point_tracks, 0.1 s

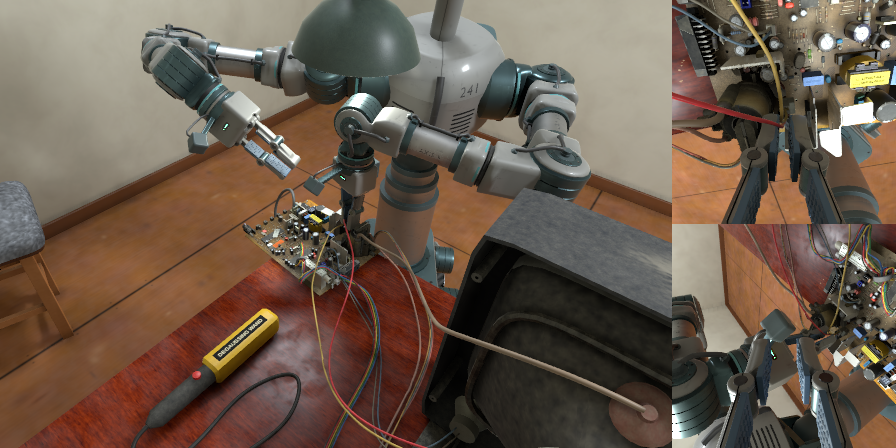R -86 -101 769, 75 64 19, -58 48 66, 20. L 28 -10 899, -4 75 66, -59 -55 59, 7. Base. Camera 636, 5 -76 -65
0: (227.8, 114.3, 0.746)
1: (290.3, 156.2, 0.756)
2: (278.2, 169.7, 0.782)
10: (353.7, 167.2, 0.820)
11: (345.2, 214.4, 0.907)
12: (353.6, 221.9, 0.891)
base: (0.000, 0.000, 0.000)

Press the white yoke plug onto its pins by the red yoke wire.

0: (227.7, 114.2, 0.746)
1: (290.2, 156.1, 0.756)
2: (278.2, 169.6, 0.782)
10: (354.4, 165.5, 0.818)
11: (344.6, 212.1, 0.907)
12: (354.6, 221.0, 0.888)
